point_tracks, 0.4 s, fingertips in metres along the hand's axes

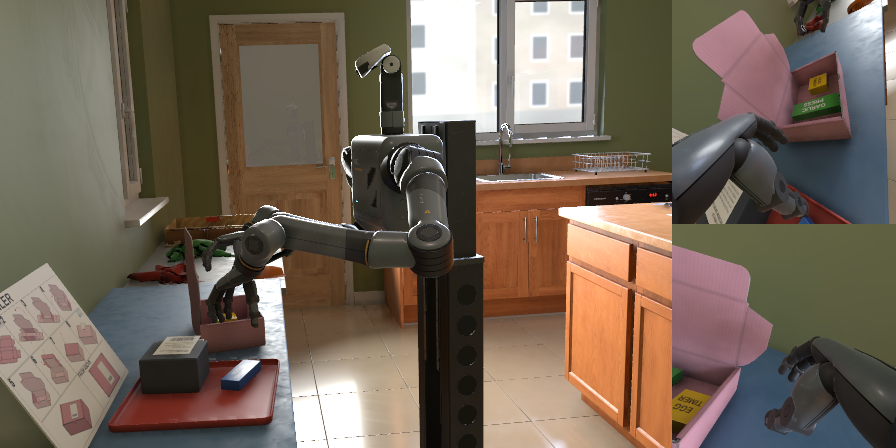R -335 130 1887, -20 93 -31, -94 -28 -21, 52, tips 17 12 124, 27 81 125, 6 81 125, -16 81 121. L -221 214 1486, 4 99 17, 80 6 -59, 77, tips 17 0 124, 28 -93 125, 6 -93 125, -17 -94 121. Base. Camera 1351, -4 -99 -16
0: (230.3, 229.3, 1.925)
1: (231.8, 270.9, 1.895)
2: (207.7, 264.4, 1.880)
3 thumb: (0.017, 0.012, 0.124)
4 index: (0.027, 0.081, 0.125)
5 middle: (0.006, 0.081, 0.125)
6 ring: (-0.016, 0.081, 0.121)
10: (234.8, 265.6, 1.466)
11: (253.9, 319.8, 1.457)
12: (223.5, 313.5, 1.515)
13 thumb: (0.017, 0.000, 0.124)
14 index: (0.028, -0.093, 0.125)
15 middle: (0.006, -0.093, 0.125)
16 ring: (-0.017, -0.094, 0.121)
base: (0.000, 0.000, 0.000)

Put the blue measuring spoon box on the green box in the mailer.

0: (230.2, 229.4, 1.925)
1: (231.6, 271.0, 1.895)
2: (207.7, 264.5, 1.880)
4 index: (0.026, 0.080, 0.125)
5 middle: (0.006, 0.080, 0.125)
10: (235.9, 281.8, 1.387)
11: (259.7, 337.4, 1.389)
12: (220.1, 333.8, 1.424)
13 thumb: (0.017, 0.001, 0.124)
16 ring: (-0.016, -0.093, 0.121)
